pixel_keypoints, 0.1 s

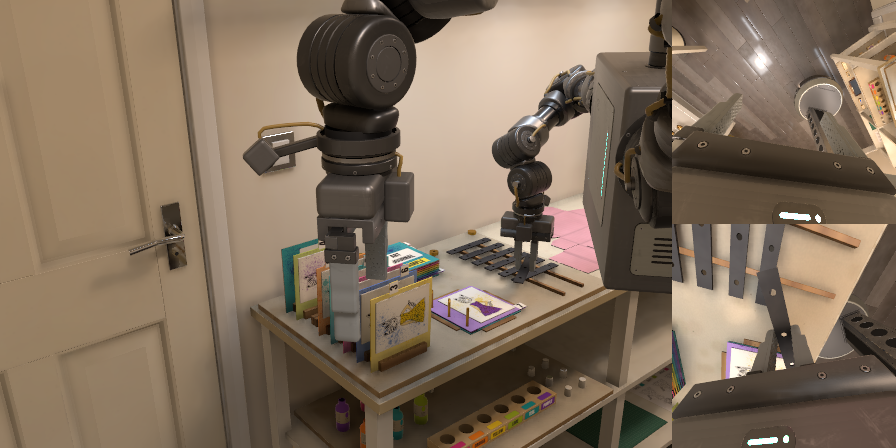R 441 94 1542, 7 92 38, 90 11 -43, 21. L 25 64 604, 4 93 35, 25 -35 90, 110. Base. Camera 1521, -4 -93 -35

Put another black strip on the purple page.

R678491488672561486681561493 L522415500 B500500500
